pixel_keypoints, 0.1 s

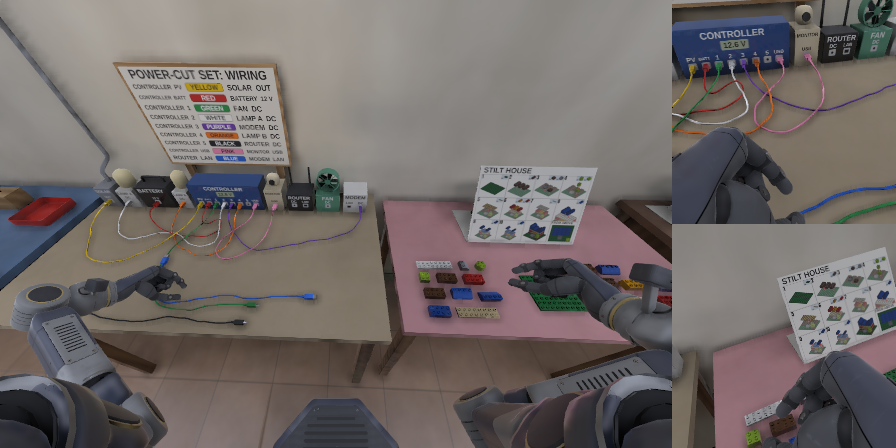R 381 109 468, -56 16 81, 62 -56 54, 9, tips 15 29 124, 15 64 126, 6 43 74, -10 40 66, -21 39 59. L -445 188 633, 57 56 60, 4 72 -70, 9, tips 15 -30 124, 16 -64 126, 6 -43 74, -10 -40 66, -21 -39 60. Base. Head 0 46. Camera 671, 0 -70 -72

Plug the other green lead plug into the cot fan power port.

R768580499679586496681567503t500500500i500500500m500500500r500500500l500500500 L295571500340607495346589505t500500500i500500500m500500499r500500500l500500500 B485461483
